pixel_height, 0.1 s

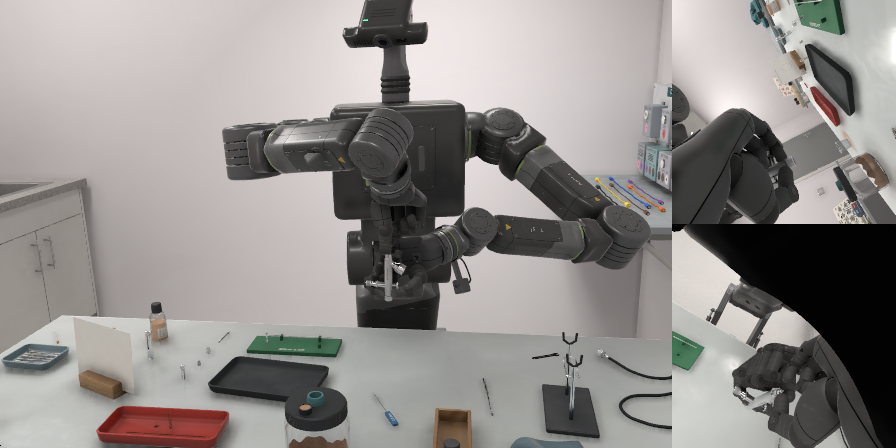R 75 283 940, 2 100 6, 28 -6 96, 6, tips 18 32 106, 18 62 108, 6 43 74, -10 40 66, -21 39 59. L 65 351 930, -37 24 -90, 92 -1 -38, 0, tips 18 -35 106, 19 -55 108, 7 -45 62, -10 -43 56, -22 -42 51. Base. Camera 502, -1 24 97, 100 4 0

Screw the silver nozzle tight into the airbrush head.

R389250219500466501499t500500500i500500500m500500500r500500500l500500500 L384293151t502480488i505520485m500500499r500500500l501500499 B500500500
